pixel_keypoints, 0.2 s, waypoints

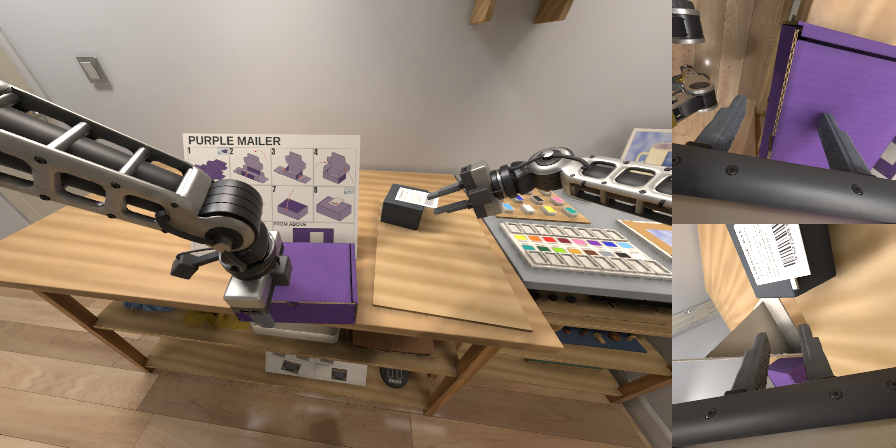R 244 -51 548, -72 24 66, 49 84 23, 30. L -112 130 398, 1 67 75, 5 -75 66, 74. Base. Head -8 38. Camera 425, 0 -79 -62

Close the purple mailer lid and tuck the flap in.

R660440568601452552607473553 L415530484440564469431619511 B500500500 E501500
